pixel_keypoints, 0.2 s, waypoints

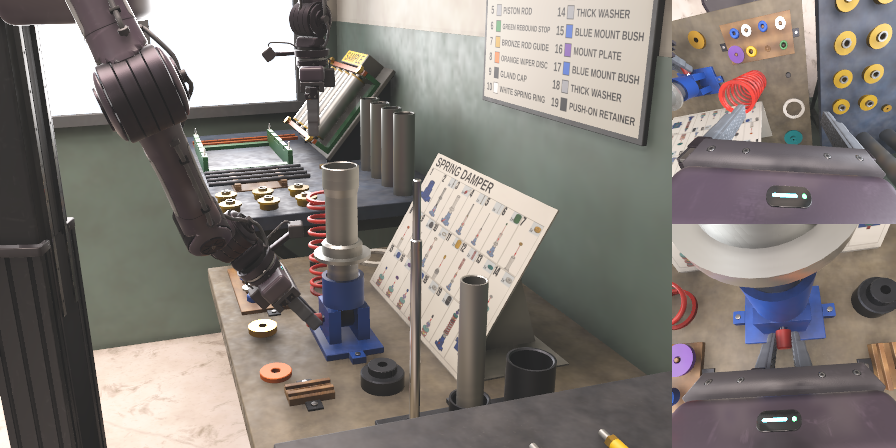R -42 161 1195, 62 68 40, 27 30 -92, 21. L -45 -204 1435, 2 95 31, -1 -31 95, 110. Base. Camera 575, -3 -95 -31

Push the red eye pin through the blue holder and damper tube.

R433568502477632497480643506 L475262500478343500477360500 B500500500
